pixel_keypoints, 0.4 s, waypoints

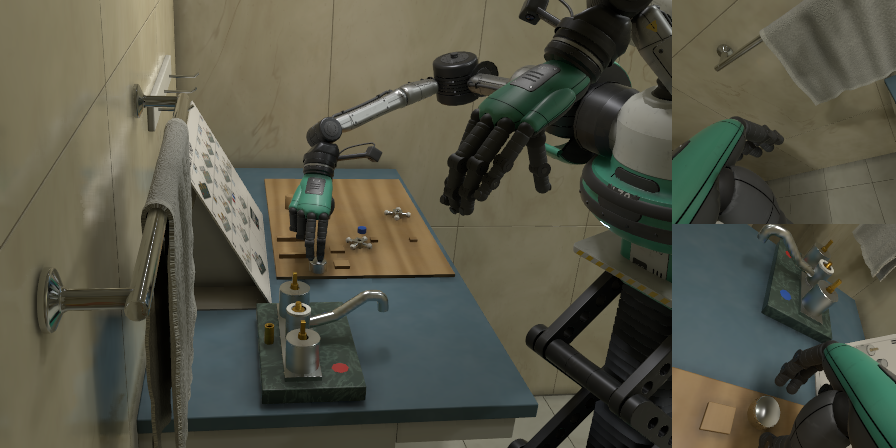R -33 45 1449, -5 92 40, -15 39 -91, 48, tips 15 15 124, 24 78 126, 6 78 125, -10 40 66, -22 39 59. L 169 -36 783, -5 92 39, 89 -14 43, 96, tips 15 12 123, 21 -106 124, 4 -106 125, -13 -107 122, -28 -104 102. Base. Camera 669, 5 -92 -39

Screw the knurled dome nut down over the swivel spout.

R483470509484546506479567510t500500500i500499500m500500500r500500500l500500500 L677275500 B500500500
